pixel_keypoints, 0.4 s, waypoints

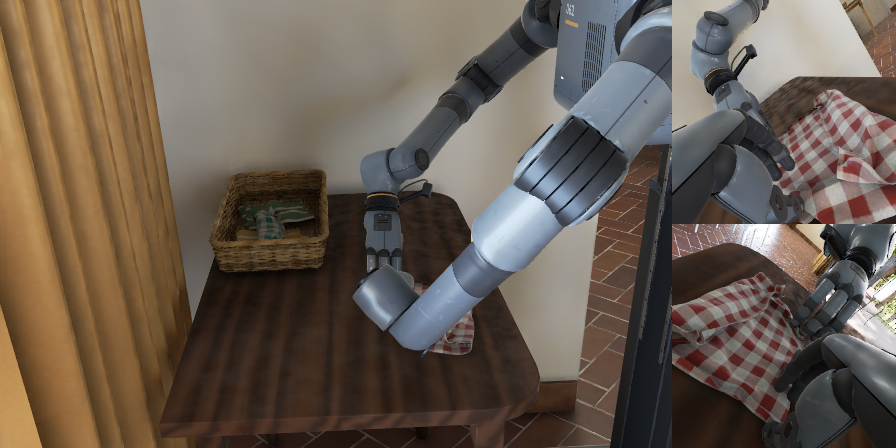R 105 111 1308, 3 92 39, -9 39 -92, 31, tips 17 23 123, 26 71 124, 6 71 124, -15 71 121. L 113 164 1167, 10 71 70, -9 71 -70, 25, tips 17 -26 124, 25 -68 125, 6 -68 125, -14 -68 121. Base. Camera 648, -4 -92 -40

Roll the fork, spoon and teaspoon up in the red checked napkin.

R553503501553579499553596503t500500500i500500500m500500500r500500500 L562576501564659502565627501t500500500i500500500m500500500r500500500 B500500500
